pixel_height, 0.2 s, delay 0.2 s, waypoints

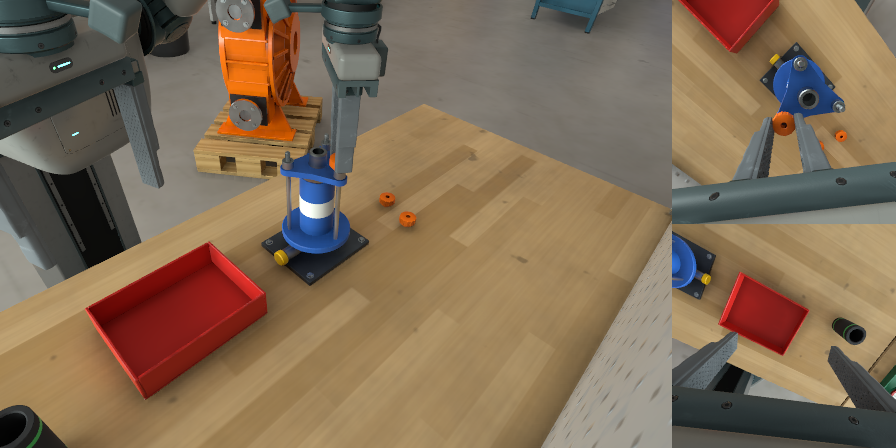R -223 282 326, 0 100 0, -42 0 -91, 128. L 24 328 518, 0 100 -1, -17 1 99, 29. Camera 541, 3 66 75, 100 -5 0

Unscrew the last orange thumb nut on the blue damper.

R100209260500500500500 L340156212501453499510
